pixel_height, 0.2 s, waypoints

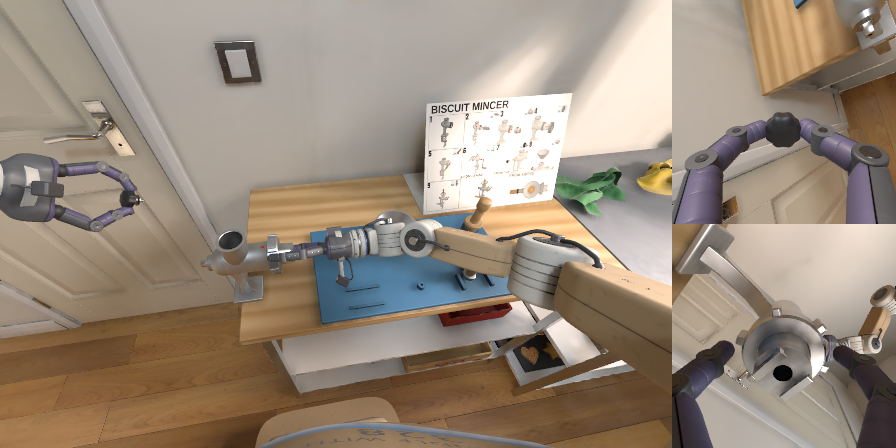R -115 452 315, -99 0 -16, 10 -74 -67, 88, tips 0 -52 146, 0 52 147. L -369 328 344, 41 72 56, -8 64 -76, 23, tips 0 19 145, 0 -20 146. Base. Head -9 49. Camera 583, 0 75 66, 100 0 0

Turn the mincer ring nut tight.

R278253131522500504478t500511500i500488500 L125198255500500500485t500476489i500535482 B500500500 E501500
